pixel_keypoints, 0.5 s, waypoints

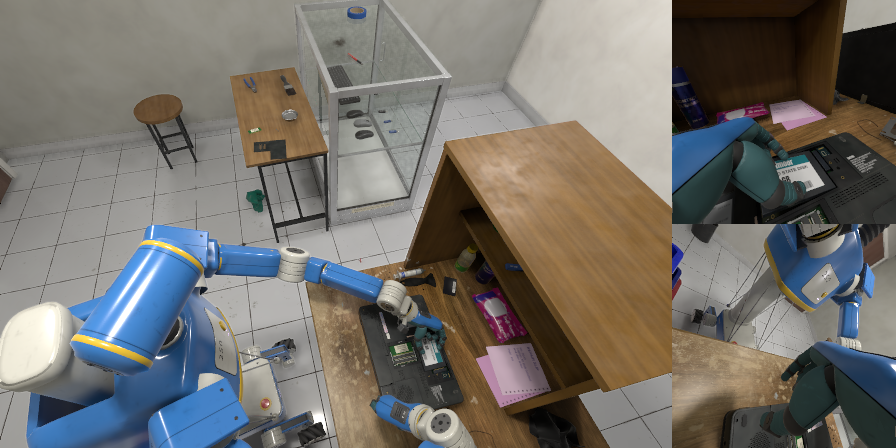R 134 470 825, 8 46 89, -89 -37 27, 34, tips 15 13 124, 15 81 126, 6 43 74. L 288 377 998, 12 94 32, -98 17 -12, 23, tips 18 -20 124, 16 -74 125, 6 -44 74. Base. Camera 1109, 1 -59 -80

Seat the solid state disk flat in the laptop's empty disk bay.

R556780502561784503544769500t500500500i500500500m500500500 L589637527582687526598683528t495502501i499499500m500500501 B500500500
